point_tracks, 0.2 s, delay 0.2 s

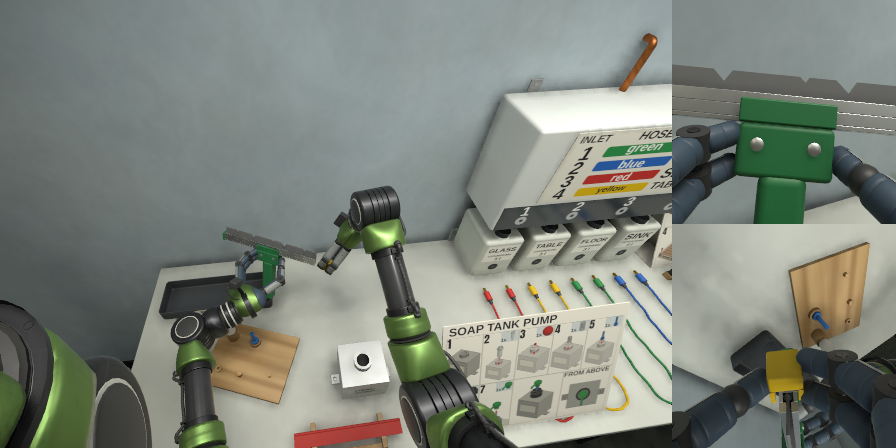R -18 92 774, -50 68 54, -32 44 -84, 14, tips 0 -15 144, 12 16 146, -12 16 146. L -174 90 820, 32 -75 57, 95 24 -22, 53, tips 0 36 145, 12 -35 146, -12 -35 146. Base. Camera 1689, 0 -68 -73
0: (354.1, 227.5, 0.709)
1: (330.0, 257.4, 0.788)
2: (325.3, 265.0, 0.759)
3: (0.000, -0.015, 0.144)
4: (0.012, 0.016, 0.146)
5: (-0.012, 0.016, 0.146)
10: (244.1, 300.3, 0.751)
11: (279.9, 262.0, 0.812)
12: (253.9, 254.6, 0.828)
13: (0.000, 0.036, 0.145)
14: (0.012, -0.035, 0.146)
15: (-0.012, -0.035, 0.146)
base: (0.000, 0.000, 0.000)

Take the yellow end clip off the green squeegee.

0: (361.9, 229.6, 0.704)
1: (336.0, 261.1, 0.777)
2: (333.4, 265.7, 0.760)
3: (0.000, 0.015, 0.127)
4: (0.012, -0.009, 0.135)
5: (-0.012, -0.009, 0.135)
10: (244.0, 300.3, 0.751)
11: (277.1, 261.2, 0.814)
12: (256.4, 255.3, 0.826)
13: (0.000, -0.001, 0.131)
14: (0.012, -0.007, 0.138)
15: (-0.012, -0.007, 0.138)
